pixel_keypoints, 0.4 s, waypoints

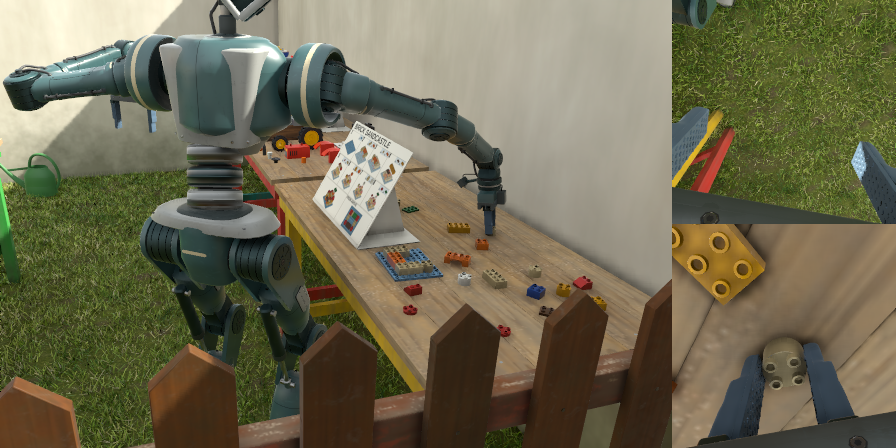R 455 11 1691, 11 94 32, 43 -34 84, 31. L -585 -285 1669, -2 93 37, -93 -15 33, 110. Base. Camera 653, 2 -93 -37

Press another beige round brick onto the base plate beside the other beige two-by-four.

R651439493650499502653497486 L295289500282350500318355500 B500500500
